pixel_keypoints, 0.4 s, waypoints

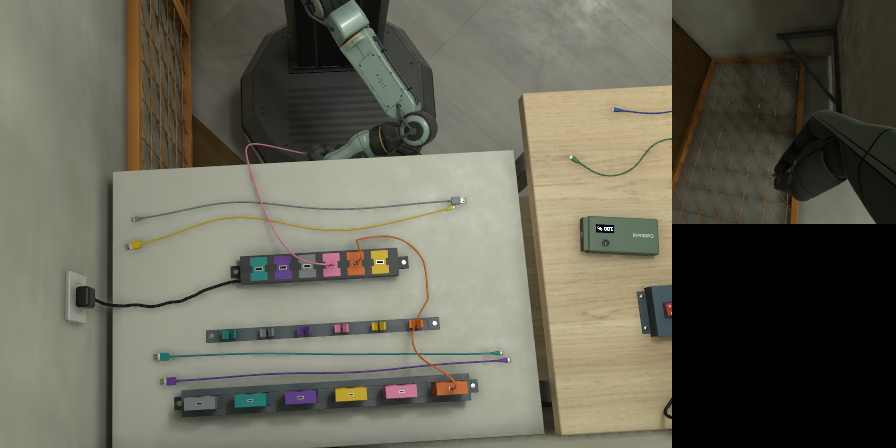R -48 -154 1670, -67 -28 69, -59 76 -27, 0, tips 15 44 149, 23 60 150, 8 54 75, -13 52 68. Base. Camera 2269, 0 -20 -98

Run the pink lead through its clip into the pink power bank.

R510413499480386501472399500t506521493i504482492m500500500r500500500 B500500500
